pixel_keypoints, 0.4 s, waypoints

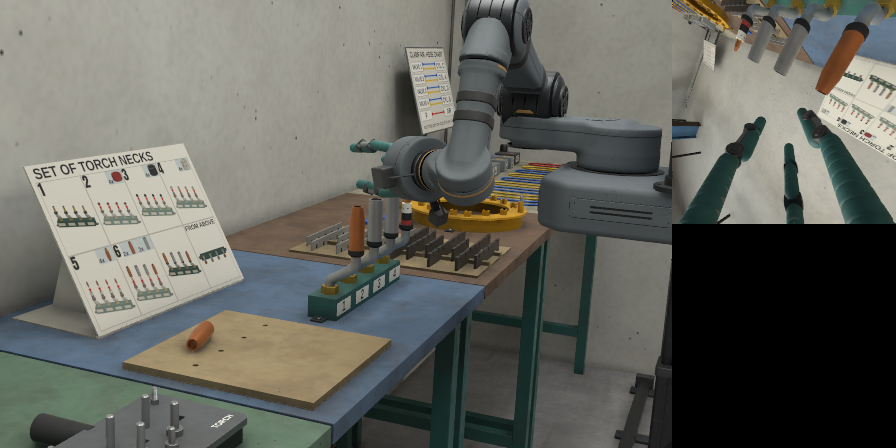R 58 -103 1521, -42 -10 90, -29 96 -3, 58. Base. Camera 475, 3 -98 -21

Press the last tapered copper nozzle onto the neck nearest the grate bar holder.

R536395476500382479507451476 B500500500
